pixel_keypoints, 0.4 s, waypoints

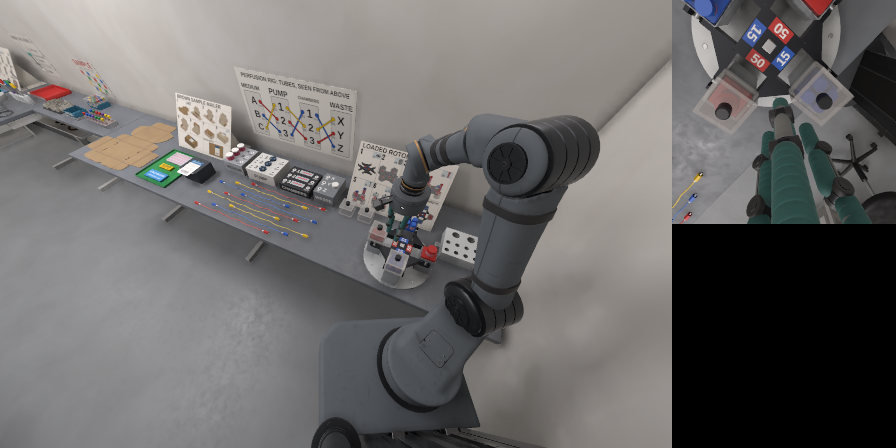R 198 27 743, 0 61 79, 85 42 -32, 31. Base. Camera 1631, 0 -61 -79

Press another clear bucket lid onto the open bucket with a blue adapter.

R547442670535472649547480652 B500500500
